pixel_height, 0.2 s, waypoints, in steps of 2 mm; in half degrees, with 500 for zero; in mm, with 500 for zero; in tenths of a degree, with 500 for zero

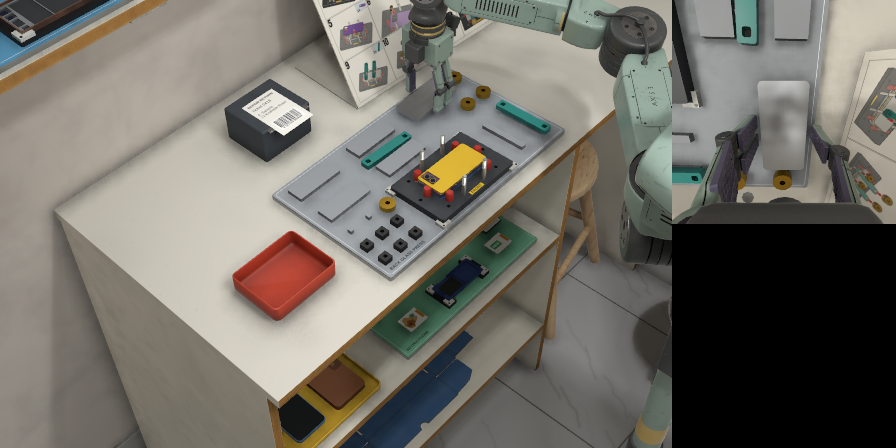R 117 1193 1450, 0 100 0, -73 0 69, 67. Base. Camera 2080, -4 73 68, 100 5 0

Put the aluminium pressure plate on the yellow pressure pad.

R426092443500500500500 B500500500
